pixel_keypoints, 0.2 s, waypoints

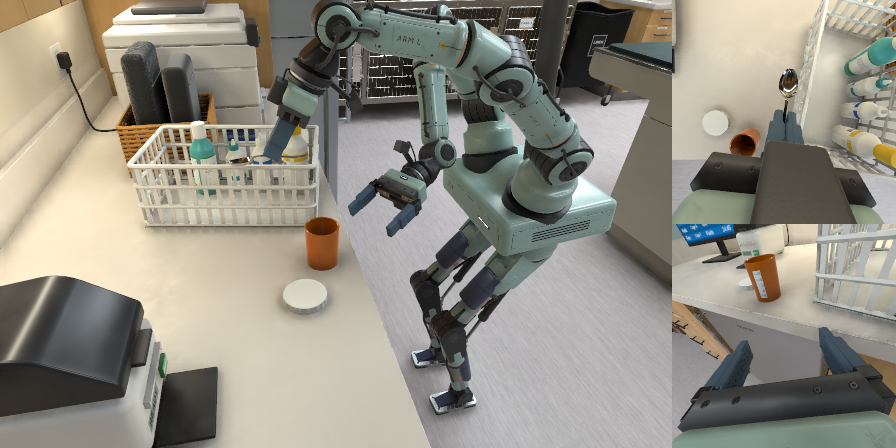R 75 -12 892, -68 63 -37, -70 -41 59, 94. L -106 -126 741, -47 76 45, -5 -53 84, 6. Camera 489, 1 -83 -55

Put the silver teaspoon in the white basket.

R572438512 L446295571412376553411381560
